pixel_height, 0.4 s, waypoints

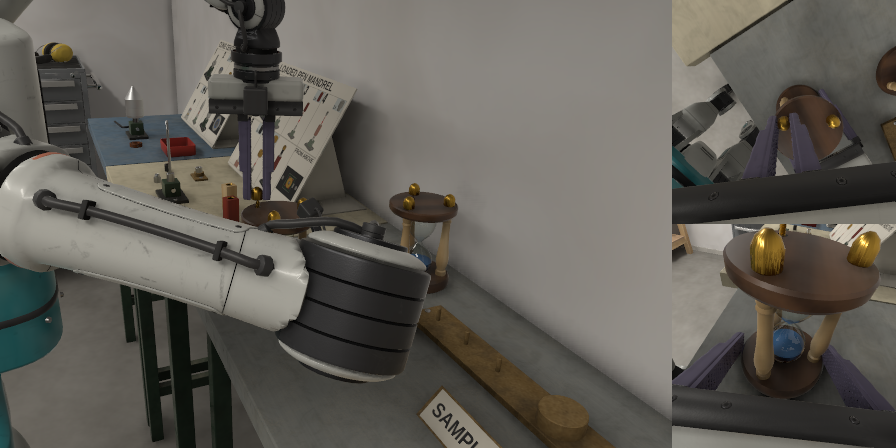R -72 433 797, -42 50 76, 88 1 48, 109. L -106 288 819, 0 100 0, 100 0 9, 17. Base. Camera 453, 2 38 92, 100 -4 0

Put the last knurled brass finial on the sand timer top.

R277282020500500500491 L257196154500502500484 B500500500
